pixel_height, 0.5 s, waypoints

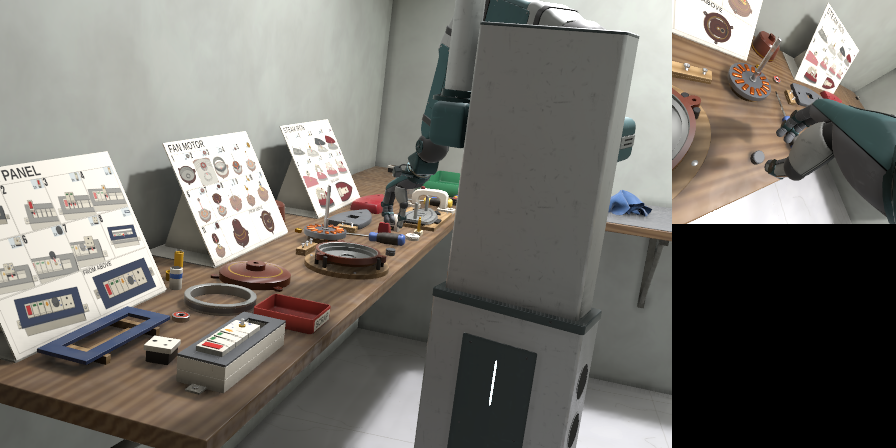R 190 409 1937, 0 100 0, -41 0 91, 40, tips 15 19 124, 24 74 125, 6 74 125. Base. Camera 504, 2 22 98, 100 -10 0

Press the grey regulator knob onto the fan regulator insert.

R393226077500500500501t500500500m500500500 B500500499
